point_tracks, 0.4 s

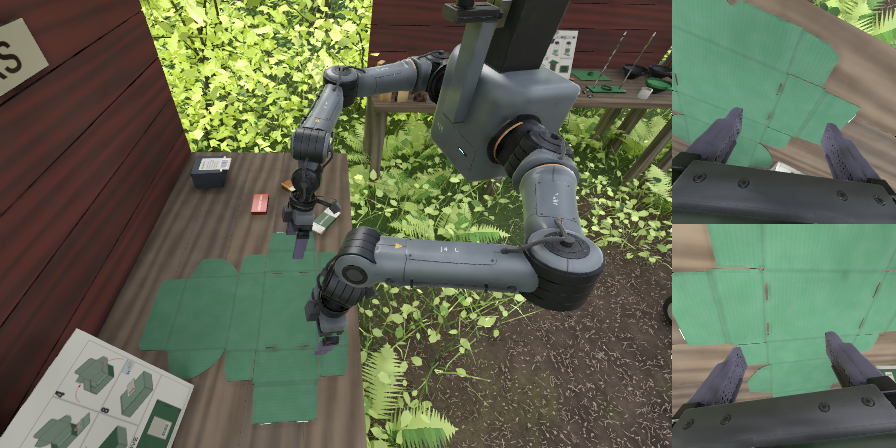R -115 51 924, -22 81 55, 28 59 -76, 94. L -43 233 749, -29 62 73, 21 79 -58, 94. Base. Camera 855, 2 -70 -72
0: (300.8, 205.4, 0.858)
1: (290.2, 229.0, 0.967)
2: (297.8, 254.9, 0.881)
10: (330.9, 303.0, 0.661)
11: (321.0, 351.8, 0.716)
12: (311.8, 302.9, 0.781)
base: (0.000, 0.000, 0.000)

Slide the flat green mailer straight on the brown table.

0: (301.6, 215.8, 0.886)
1: (291.1, 237.6, 0.995)
2: (298.6, 263.5, 0.909)
10: (330.7, 312.6, 0.688)
11: (321.2, 358.9, 0.743)
12: (312.3, 311.0, 0.808)
